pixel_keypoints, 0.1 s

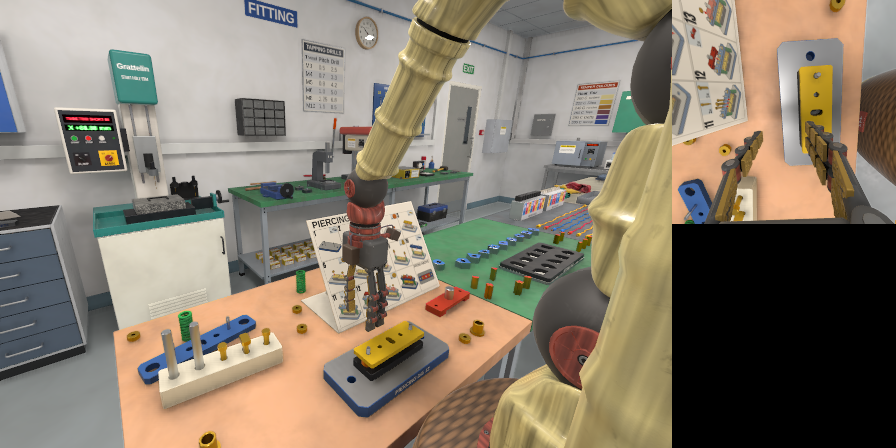R 58 193 668, 0 96 29, 59 24 -77, 68. Base. Camera 496, 1 -96 -29

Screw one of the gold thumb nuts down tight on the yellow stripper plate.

R505548539497611524513629554 B500500500
